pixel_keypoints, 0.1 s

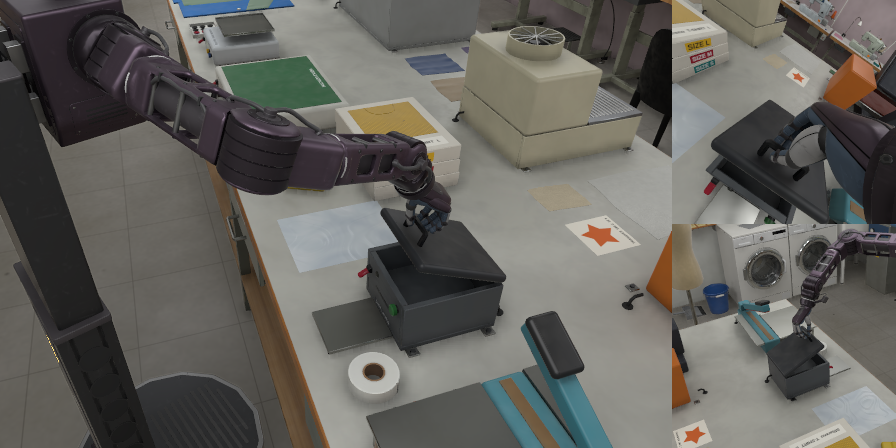R 146 -9 1042, -20 66 72, 91 -14 38, 8, tips 12 28 106, 18 48 105, 3 48 105, -11 48 102, -24 50 92. Camera 853, 0 -79 -61

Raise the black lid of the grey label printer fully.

R621391489594467493603465489t501504499i500500500m500500500r500500500l500500500
